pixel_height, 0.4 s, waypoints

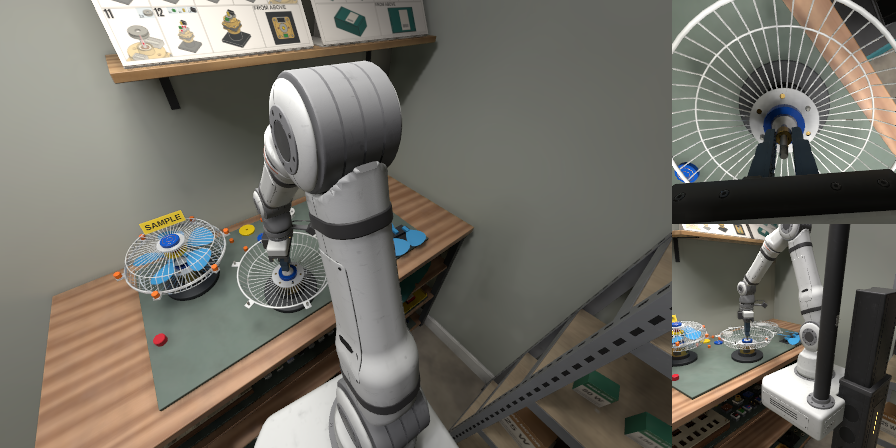R -142 568 461, 0 100 0, 0 0 -100, 17. Base. Camera 707, 0 67 74, 100 0 0

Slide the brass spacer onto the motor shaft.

R286266121499500500483 B500500500
